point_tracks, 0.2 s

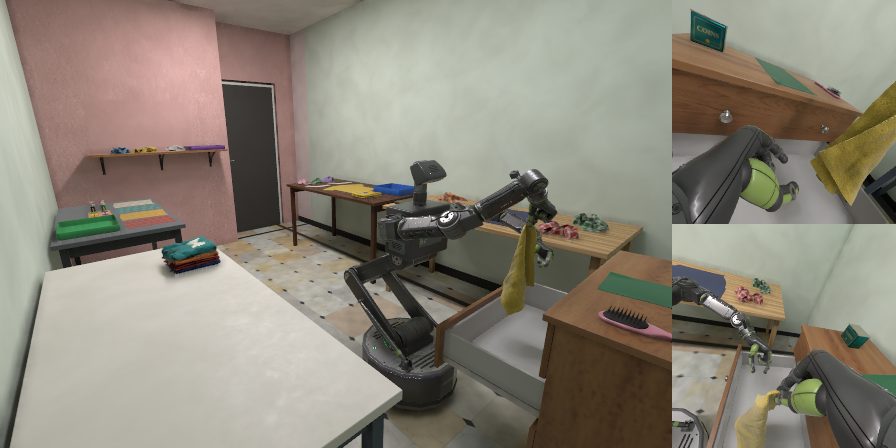R 738 -2 1234, -7 81 58, 96 -10 26, 0, tips 14 43 125, 16 56 127, 7 45 62, -11 43 56, -22 42 51. L 864 171 1414, -67 64 -38, -61 -18 77, 17, tips 15 -25 124, 15 -69 126, 6 -43 75, -10 -40 67, -22 -39 60. Base. Camera 1370, -2 -96 -27
0: (544.5, 195.2, 1.164)
1: (528.3, 222.8, 1.232)
2: (532.6, 222.2, 1.237)
3: (0.014, 0.043, 0.125)
4: (0.016, 0.056, 0.127)
5: (0.007, 0.045, 0.062)
6: (-0.011, 0.043, 0.056)
7: (-0.022, 0.042, 0.051)
10: (546.4, 244.1, 1.460)
11: (530.1, 261.3, 1.428)
12: (539.2, 263.7, 1.400)
13: (0.015, -0.025, 0.124)
14: (0.015, -0.069, 0.126)
15: (0.006, -0.043, 0.075)
16: (-0.010, -0.040, 0.067)
17: (-0.022, -0.039, 0.060)
base: (0.000, 0.000, 0.000)

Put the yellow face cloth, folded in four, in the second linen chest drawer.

0: (545.7, 194.8, 1.165)
1: (529.0, 222.7, 1.229)
2: (532.7, 222.1, 1.236)
3: (0.020, 0.085, 0.102)
4: (0.025, 0.012, 0.101)
6: (-0.011, 0.044, 0.055)
7: (-0.021, 0.041, 0.052)
10: (546.0, 245.1, 1.458)
11: (529.3, 261.8, 1.426)
12: (538.5, 264.3, 1.397)
13: (0.015, -0.024, 0.125)
14: (0.015, -0.070, 0.126)
17: (-0.021, -0.039, 0.060)
